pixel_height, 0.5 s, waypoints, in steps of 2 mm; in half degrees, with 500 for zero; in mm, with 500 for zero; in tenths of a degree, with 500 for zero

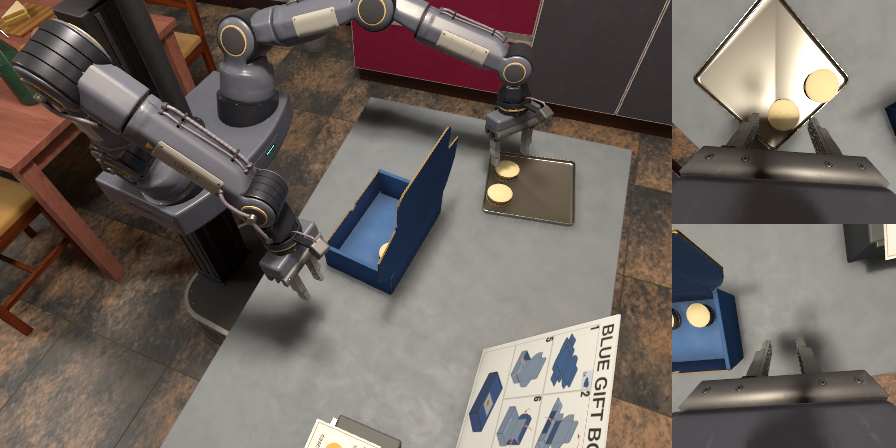R -122 767 448, 21 97 -13, -52 0 -85, 35. L 329 839 811, 8 98 -19, -92 0 -40, 70. Base. Camera 1759, -8 79 60, 100 10 0

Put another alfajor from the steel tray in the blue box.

R310283496 L505166439500500500493 B500500500
